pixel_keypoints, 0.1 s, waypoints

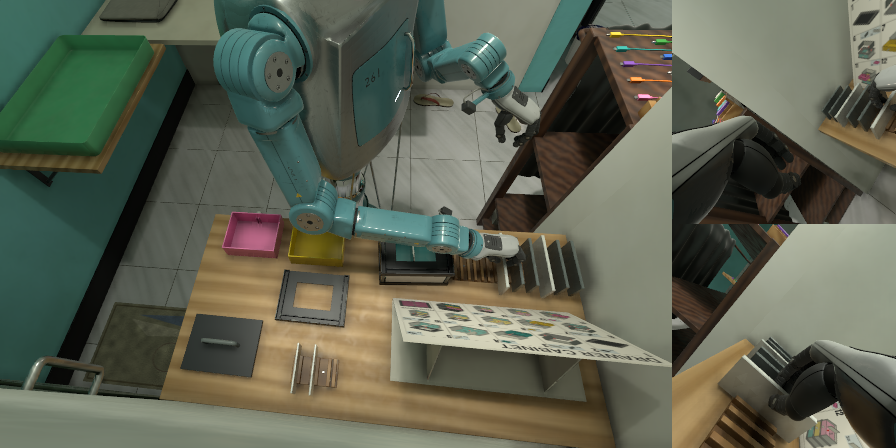R 408 86 853, 45 46 77, 89 -13 -44, 10, tips 15 34 124, 21 60 125, 4 59 125. L 412 -200 824, 16 47 87, -92 -24 30, 16, tips 15 -31 124, 21 -62 125, 4 -62 125. Base. Camera 878, -6 -48 -88

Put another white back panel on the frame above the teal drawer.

R666519495657551499667551506t500504500i500496500m500494500 L688314500662371501682374499t500500500i500500499m500500500 B500500500
